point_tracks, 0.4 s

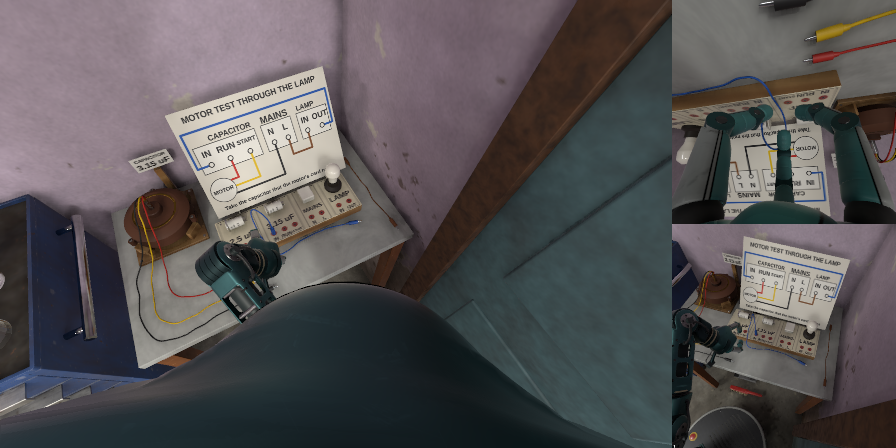R -196 68 789, -23 -10 97, -92 -29 -25, 31, tips 0 -24 153, 21 12 152, -20 12 153. Camera 818, 0 -49 -87
0: (258.7, 259.6, 0.673)
1: (268.8, 252.2, 0.796)
2: (249.3, 246.9, 0.783)
3: (0.000, -0.024, 0.153)
4: (0.021, 0.012, 0.152)
5: (-0.020, 0.012, 0.153)

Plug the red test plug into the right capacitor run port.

0: (231.8, 270.3, 0.674)
1: (255.4, 260.1, 0.795)
2: (235.9, 264.6, 0.793)
3: (0.000, -0.025, 0.152)
